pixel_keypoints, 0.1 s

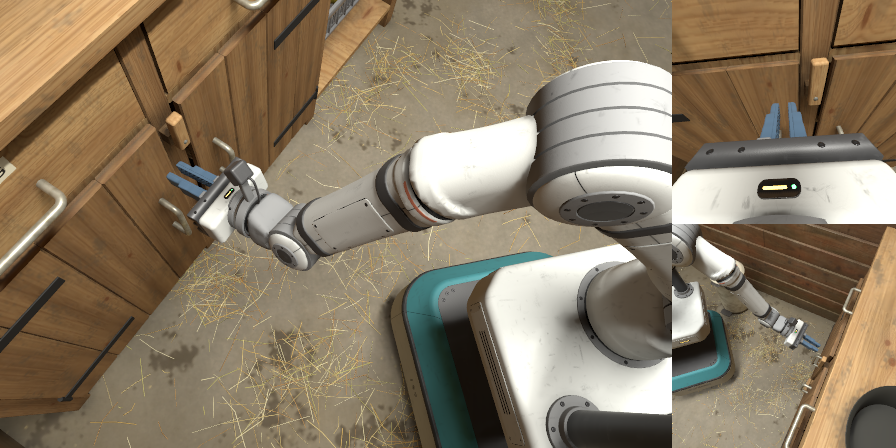R -231 -73 696, -84 -40 37, 53 -77 35, 12. Camera 1267, 13 -34 -93

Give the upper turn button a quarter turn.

R425465552348433515375386531
